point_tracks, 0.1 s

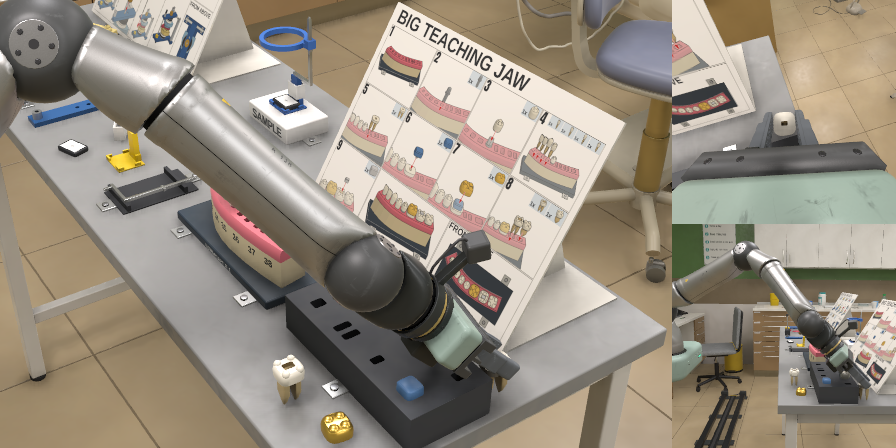R 176 144 1122, 67 44 60, 35 52 -78, 31. Camera 809, 0 -83 -56
0: (428.7, 312.3, 1.050)
1: (485.6, 340.7, 1.142)
2: (507.6, 369.7, 1.102)

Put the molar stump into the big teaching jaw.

0: (428.1, 293.0, 1.041)
1: (488.4, 326.7, 1.127)
2: (505.4, 349.0, 1.097)
